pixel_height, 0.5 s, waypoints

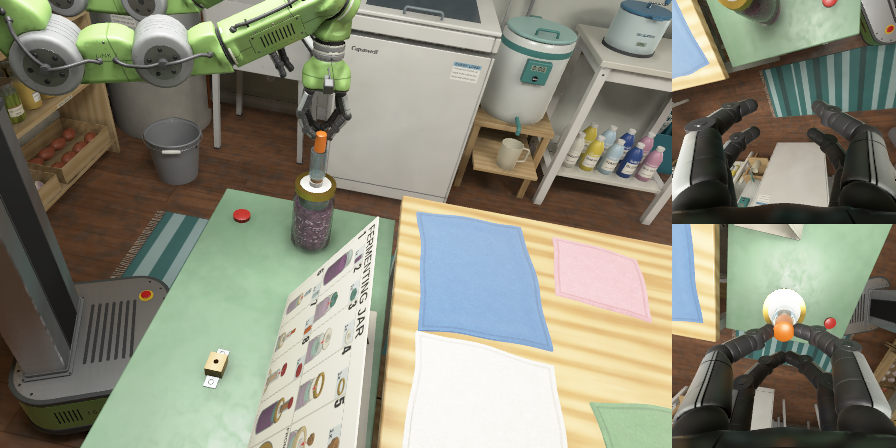R 25 503 852, 0 100 -8, -100 0 -7, 17, tips 18 -16 146, 18 17 146, -18 7 146, -18 -4 146. L -31 473 1064, 24 97 -6, -89 24 40, 60, tips 18 38 147, 18 -37 146, -18 -37 146, -18 37 146. Base. Camera 802, 7 66 74, 99 -11 0

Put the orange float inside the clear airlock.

R319139275500500500486t500513495i500481493m500482490r500519490 L300069329500500500501i500500501m500500501r500500501 B500500500
